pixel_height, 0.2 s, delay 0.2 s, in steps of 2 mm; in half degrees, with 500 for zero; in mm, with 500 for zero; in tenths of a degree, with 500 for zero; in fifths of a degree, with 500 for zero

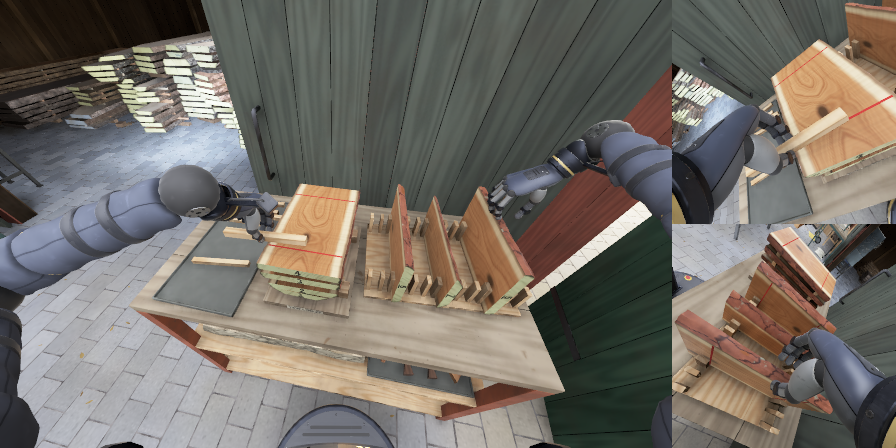R 461 406 442, 9 100 -1, -99 9 12, 34, tips 15 22 124, 21 71 125, 4 71 125, -13 72 122, -27 74 109. L -170 386 356, 1 100 0, -16 0 -99, 13, tips 15 -32 124, 24 -60 125, 7 -60 125, -10 -42 56, -22 -41 51. Base. Head 0 45. Camera 1498, 0 71 71, 100 0 0

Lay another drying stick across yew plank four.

R508213546500500500499t500500500i500501500m500500499r500500500l500500500 L297239542501503501487t501485495i499508498m499509496r500500500l501501501 B500500500
